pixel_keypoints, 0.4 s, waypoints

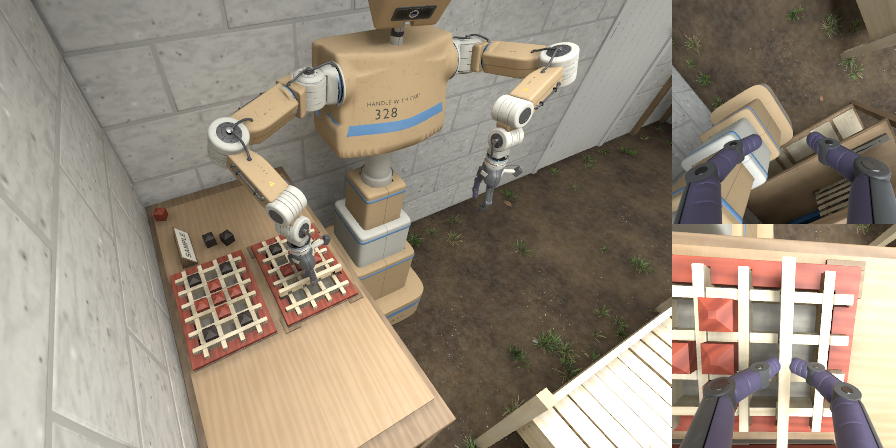R -76 158 1016, 13 65 75, 48 62 -62, 6, tips 0 -11 145, 0 12 146. L 455 -73 1095, -1 68 73, -2 73 -68, 45, tips 0 31 146, 0 -31 146. Base. Camera 1718, 1 -69 -73

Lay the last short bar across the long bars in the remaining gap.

R467546508473578505475583511t500519490i500472485 L653420500643473503637455497t500500500i500500500 B500500501
